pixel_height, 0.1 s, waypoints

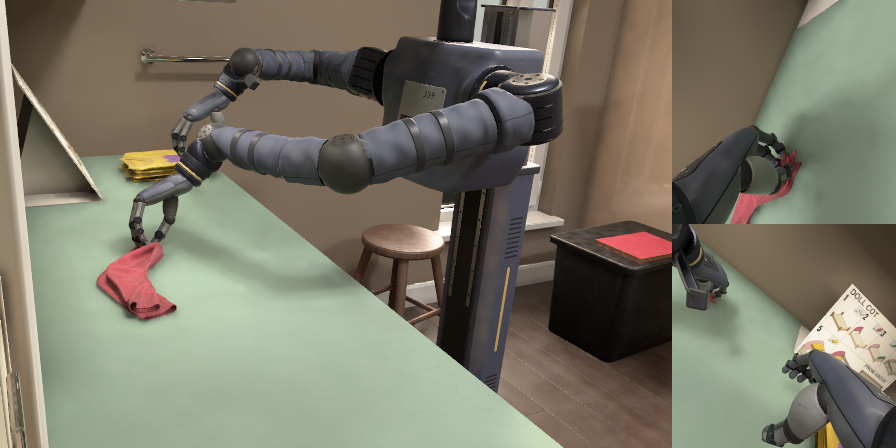R -283 355 1463, 0 100 1, -90 0 -43, 78, tips 15 0 125, 21 93 125, 4 93 126, -13 94 122, -28 95 107. L -312 460 1144, 1 94 -34, 99 3 11, 0, tips 20 -50 121, 20 -73 125, 3 -51 127, -13 -58 122, -28 -60 110. Base. Camera 639, 2 33 94, 100 -6 0

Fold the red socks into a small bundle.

R201150284500500500499t500500500i500500500m500500500r500500500l500500500 L153242181503500500500t497491496i500504500m501509495r500501500l500501500 B501500500
